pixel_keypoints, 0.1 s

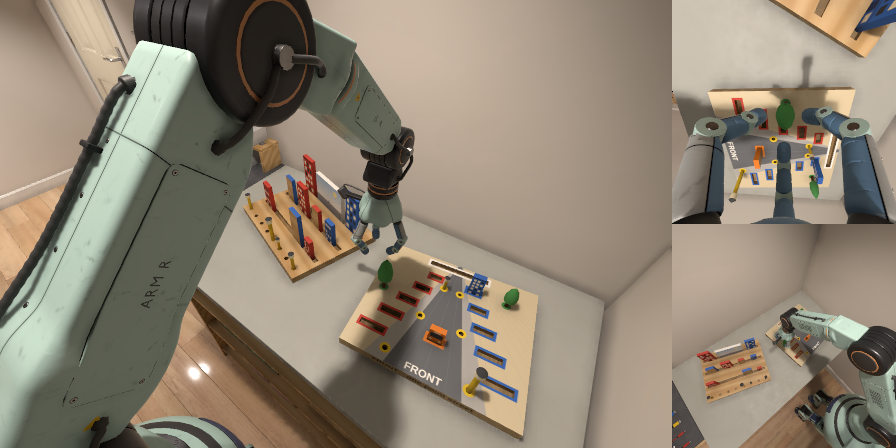R 95 46 705, 2 74 67, 88 -34 35, 47, tips 0 -31 147, 27 16 147, -27 16 146. Base. Camera 683, -3 -74 -67

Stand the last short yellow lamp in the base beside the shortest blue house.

R521442500505513499532498500t500500500i500500500m501500501 B500500500
